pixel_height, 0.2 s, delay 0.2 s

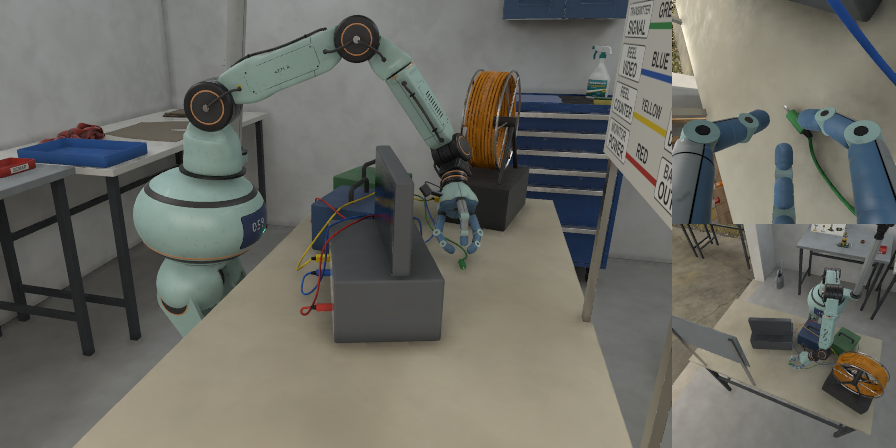R 275 447 1094, -1 66 -75, 2 75 66, 32, tips 0 -24 146, 21 12 147, -21 12 147. Base. Camera 493, 0 34 94, 100 0 0

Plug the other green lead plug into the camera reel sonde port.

R461254025499501500501t500500500i500501500m500500500 B500500500
